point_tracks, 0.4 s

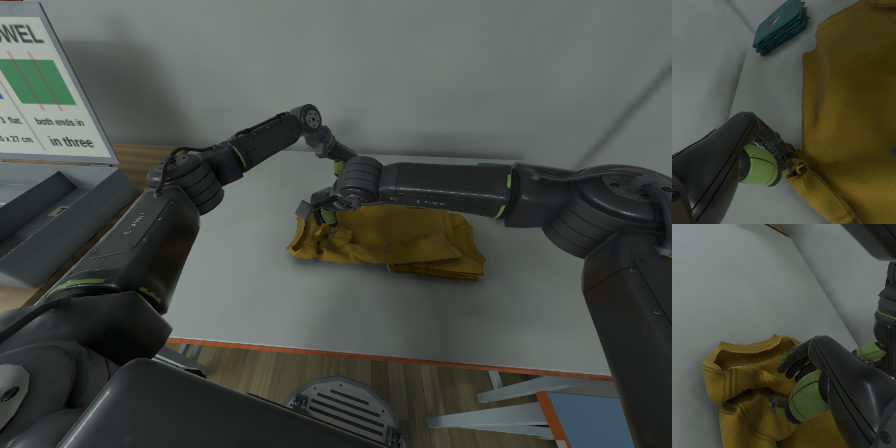R -26 6 565, 1 68 73, -56 -60 57, 32, tips 15 23 124, 21 70 125, 4 71 126, -13 71 121, -28 72 109. L 33 -121 683, 1 68 73, -97 19 -16, 0, tips 15 -40 125, 21 -52 126, 5 -51 126, -12 -47 121, -28 -49 109. Base. Camera 459, 0 -68 -73
0: (322.3, 187.4, 0.477)
1: (330.3, 231.9, 0.550)
2: (319.3, 219.1, 0.579)
3: (0.015, 0.023, 0.124)
4: (0.021, 0.070, 0.125)
5: (0.004, 0.071, 0.126)
6: (-0.013, 0.071, 0.121)
7: (-0.028, 0.072, 0.109)
10: (346.7, 146.6, 0.595)
11: (342.5, 183.7, 0.681)
12: (348.8, 182.7, 0.685)
13: (0.015, -0.040, 0.125)
14: (0.021, -0.052, 0.126)
15: (0.005, -0.051, 0.126)
16: (-0.012, -0.047, 0.121)
17: (-0.028, -0.049, 0.109)
base: (0.000, 0.000, 0.000)

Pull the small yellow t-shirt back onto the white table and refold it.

0: (323.6, 174.7, 0.452)
1: (331.9, 223.0, 0.525)
2: (320.3, 210.3, 0.554)
4: (0.021, 0.071, 0.126)
6: (-0.013, 0.071, 0.122)
10: (346.7, 146.5, 0.595)
11: (342.5, 183.7, 0.681)
12: (348.8, 182.7, 0.684)
13: (0.019, -0.075, 0.106)
14: (0.019, -0.031, 0.116)
15: (0.005, -0.040, 0.120)
17: (-0.027, -0.049, 0.109)
